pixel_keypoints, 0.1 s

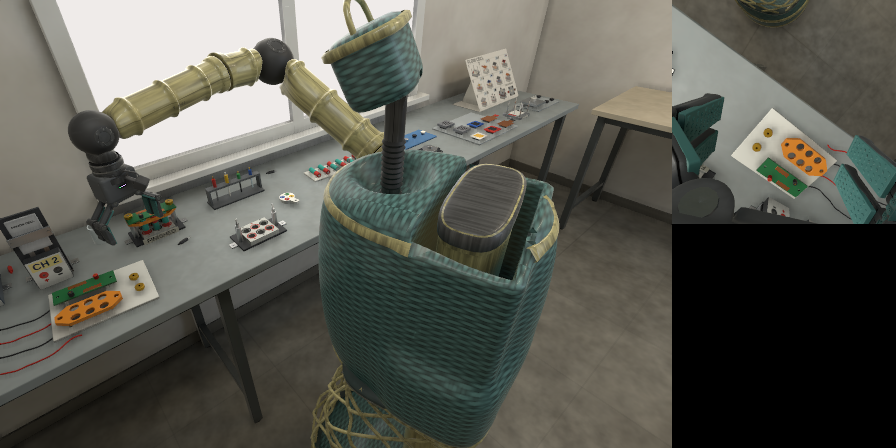R -473 7 899, 3 82 57, -52 50 -69, 112. Base. Camera 1637, -3 -82 -58

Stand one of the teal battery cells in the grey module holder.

R279436499321483499272526500 B500500438
